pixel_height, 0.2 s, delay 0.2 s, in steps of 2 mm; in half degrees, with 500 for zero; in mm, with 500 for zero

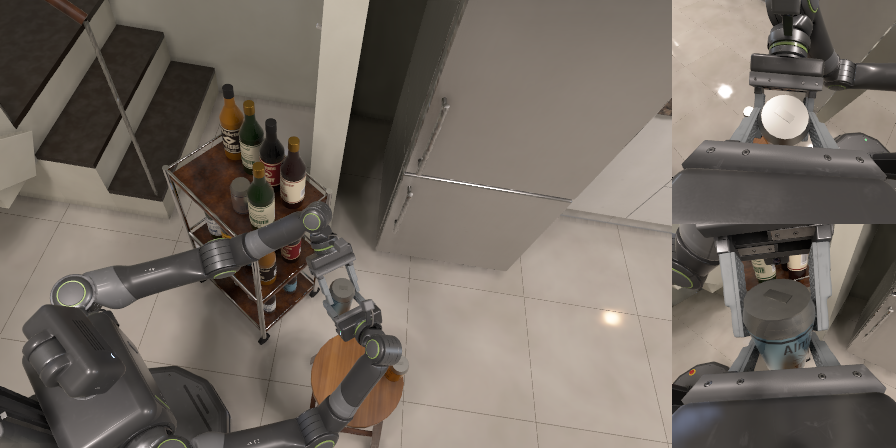R 119 1125 461, -43 47 77, 87 0 49, 68. L 121 1075 457, 38 65 -66, -87 1 -49, 65. Camera 2060, 8 85 52, 100 -10 0

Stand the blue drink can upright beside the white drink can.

R339298468500500500520 L342292493500500500490
